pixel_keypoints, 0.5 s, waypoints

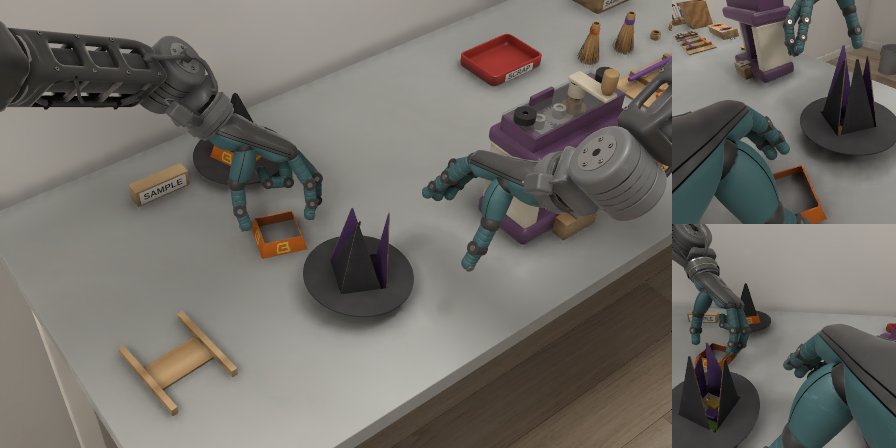R 136 0 1049, -51 66 55, -30 -74 60, 96, tips 15 -9 124, 21 103 125, 4 103 126, -12 103 121. L -76 -12 1144, 13 95 30, -96 20 -20, 69, tips 15 -6 125, 23 -88 125, 6 -92 126, -10 -41 66. Base. Camera 826, 0 -72 -69

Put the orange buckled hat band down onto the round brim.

R677391501t500499500i500501500m500500499r500500500 L425371515418510517460498511t500491500i500511500m500511499r500500500 B500500500
